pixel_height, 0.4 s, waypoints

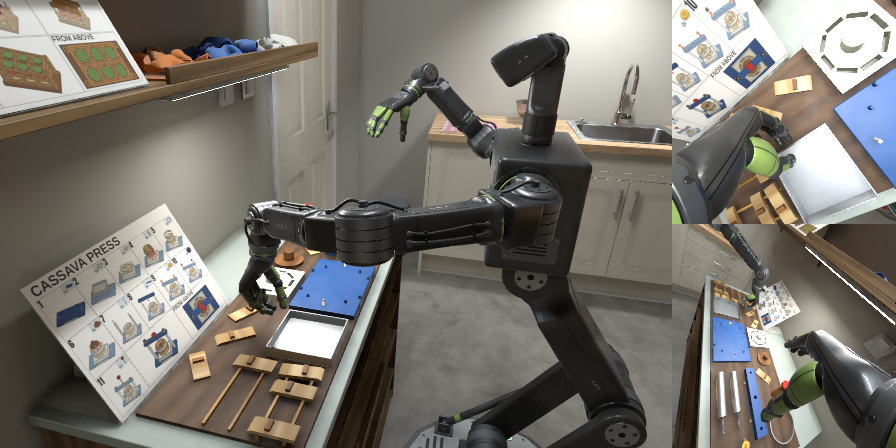R 162 338 1419, -21 96 -16, -75 -27 -60, 96, tips 15 -12 123, 21 106 124, 4 106 125, -13 107 122, -28 104 102. L -132 608 918, 48 87 -14, 83 -50 -24, 17, tips 15 -31 124, 24 -62 125, 6 -63 125, -10 -40 66, -22 -39 60. Base. Camera 699, 0 40 91, 100 0 0

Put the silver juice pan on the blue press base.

R389135361t500500500i500500500 L277322045499500499499t500500500i500500500m501500500r500500500l500500500 B500500500
